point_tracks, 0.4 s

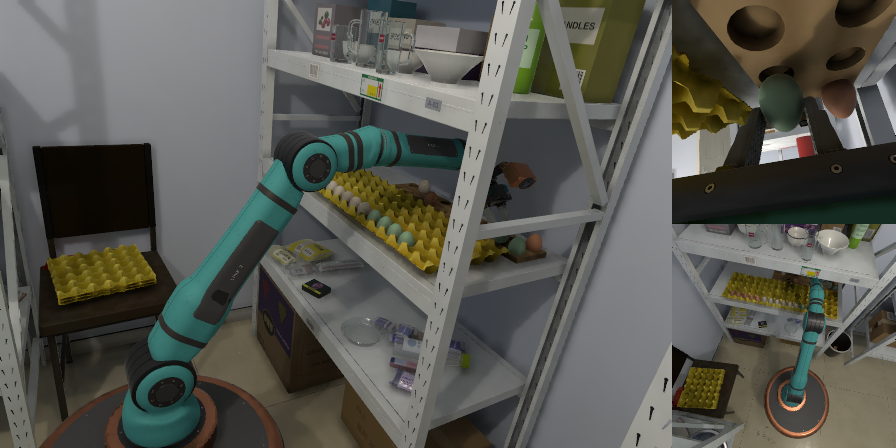R 458 11 1250, 26 93 -28, 87 -10 48, 40. Base. Camera 1410, 10 -91 -39
0: (486.0, 187.7, 1.283)
1: (493.5, 228.3, 1.235)
2: (508.8, 226.0, 1.264)
base: (0.000, 0.000, 0.000)

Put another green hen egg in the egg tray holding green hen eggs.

0: (472.0, 174.7, 1.236)
1: (479.8, 216.2, 1.189)
2: (495.5, 214.1, 1.216)
